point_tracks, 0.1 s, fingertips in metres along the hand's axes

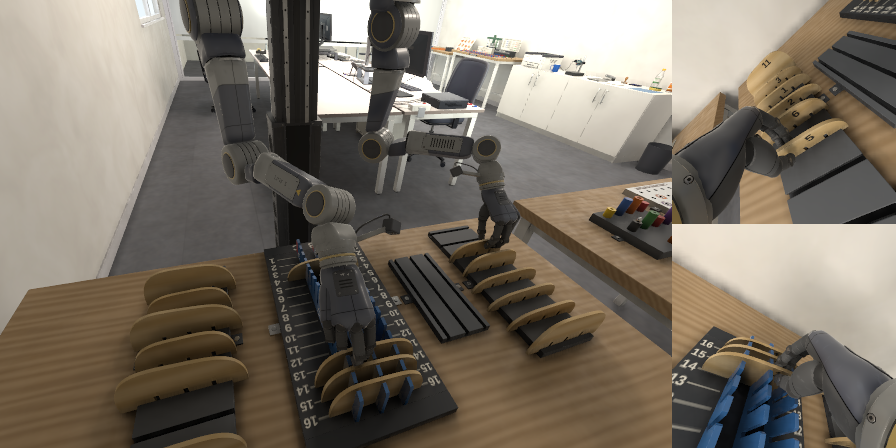R 36 201 485, 5 92 38, 19 37 -91, 1, tips 15 38 124, 24 53 125, 7 55 125, -10 43 56, -22 41 51. L 400 44 807, -5 84 54, -29 -53 80, 14, tips 15 -32 125, 23 -61 125, 6 -62 126, -10 -40 66, -22 -39 59. Base. Camera 517, 6 -81 -58
0: (355.4, 285.4, 0.439)
1: (355.5, 344.0, 0.495)
2: (359.0, 353.8, 0.475)
3 thumb: (0.015, 0.038, 0.124)
4 index: (0.024, 0.053, 0.125)
5 middle: (0.007, 0.055, 0.125)
6 ring: (-0.010, 0.043, 0.056)
7 little: (-0.022, 0.041, 0.051)
10: (500.7, 199.8, 0.743)
11: (480.9, 236.0, 0.821)
12: (489.8, 243.3, 0.794)
13 thumb: (0.015, -0.032, 0.125)
14 index: (0.023, -0.061, 0.125)
15 middle: (0.006, -0.062, 0.126)
16 ring: (-0.010, -0.040, 0.066)
17 little: (-0.022, -0.039, 0.059)
base: (0.000, 0.000, 0.000)

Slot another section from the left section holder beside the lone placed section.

0: (355.7, 287.2, 0.440)
1: (355.7, 345.5, 0.495)
2: (359.0, 354.9, 0.477)
3 thumb: (0.019, 0.052, 0.119)
4 index: (0.022, 0.048, 0.123)
5 middle: (0.006, 0.047, 0.121)
7 little: (-0.021, 0.041, 0.052)
10: (500.9, 200.0, 0.742)
11: (481.7, 236.6, 0.819)
12: (489.2, 242.9, 0.795)
13 thumb: (0.015, -0.037, 0.125)
14 index: (0.023, -0.057, 0.125)
15 middle: (0.006, -0.057, 0.126)
16 ring: (-0.010, -0.040, 0.065)
17 little: (-0.021, -0.039, 0.059)
